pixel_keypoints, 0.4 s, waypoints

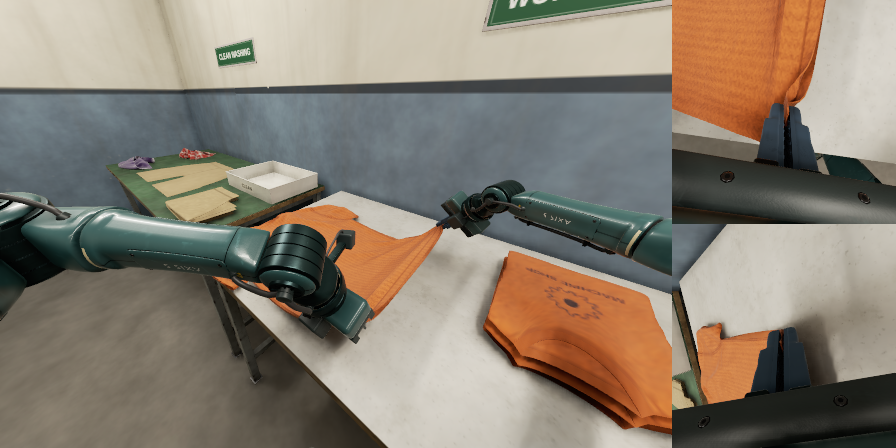R 322 2 678, -18 29 94, 60 79 -13, 3. L 22 168 383, 31 63 71, 74 31 -60, 3. Base. Head -5 30. Camera 1263, 0 -87 -50

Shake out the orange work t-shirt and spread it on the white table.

R643504500613522497617527497 L519667473537700491524683494 B500500500 E500500
